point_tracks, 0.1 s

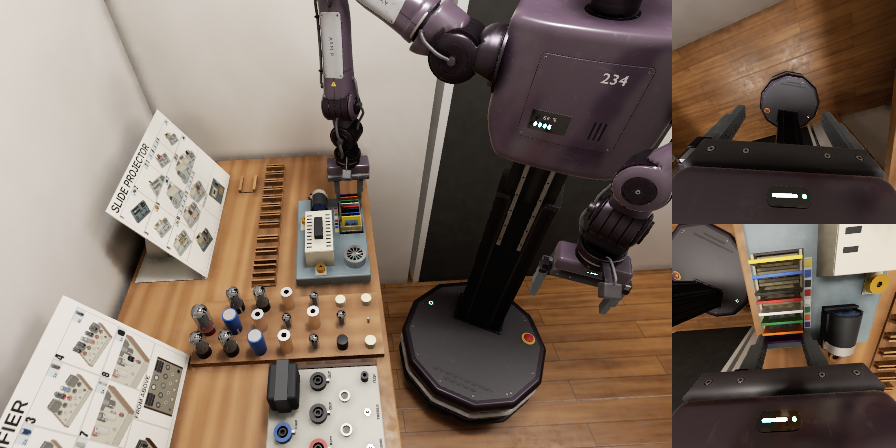R 36 -82 1149, 5 68 73, -100 7 1, 49. L 438 138 762, 5 69 73, -93 -24 28, 110. Base. Camera 864, -4 -69 -73
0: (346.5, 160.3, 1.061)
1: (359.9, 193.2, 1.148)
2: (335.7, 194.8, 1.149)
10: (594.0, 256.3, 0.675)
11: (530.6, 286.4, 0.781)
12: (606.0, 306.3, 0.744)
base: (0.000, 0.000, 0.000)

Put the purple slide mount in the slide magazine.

0: (346.7, 160.3, 1.061)
1: (361.7, 193.0, 1.148)
2: (334.0, 194.9, 1.149)
10: (594.2, 256.3, 0.675)
11: (530.7, 286.4, 0.781)
12: (606.0, 306.3, 0.744)
